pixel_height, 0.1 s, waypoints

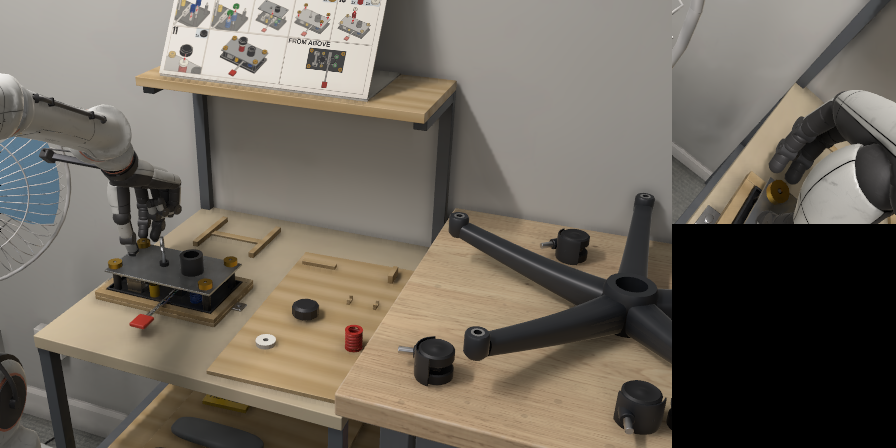R -368 707 1389, 0 100 0, 26 0 96, 42, tips 22 33 177, 34 97 178, 9 96 178, -14 58 89, -31 57 82. Base. Camera 785, 0 44 90, 100 -1 0

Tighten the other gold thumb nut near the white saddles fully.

R140236080500500500499t502501500i500501500m500500500r500500504l501500501 B500500500
